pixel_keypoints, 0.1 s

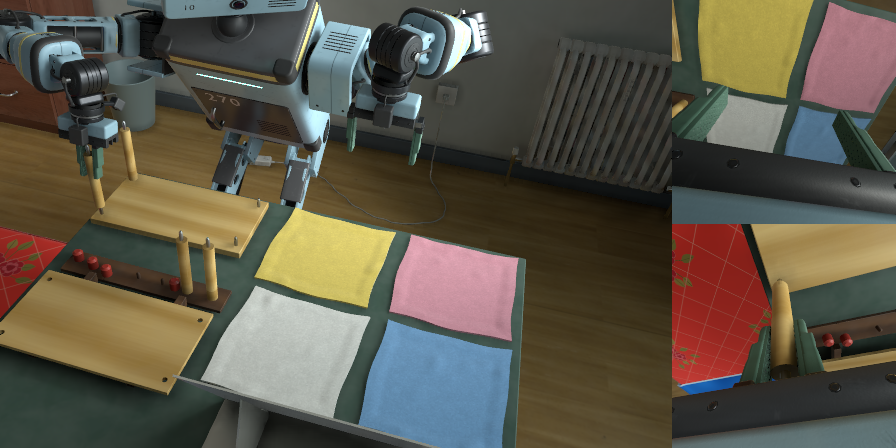R -528 -114 1381, -12 87 49, 96 23 -17, 21. L 87 -140 1220, -7 76 65, 96 23 -18, 110. Base. Camera 981, 7 -76 -65

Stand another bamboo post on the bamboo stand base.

R253345502253421501261424503 L552306500 B500500500
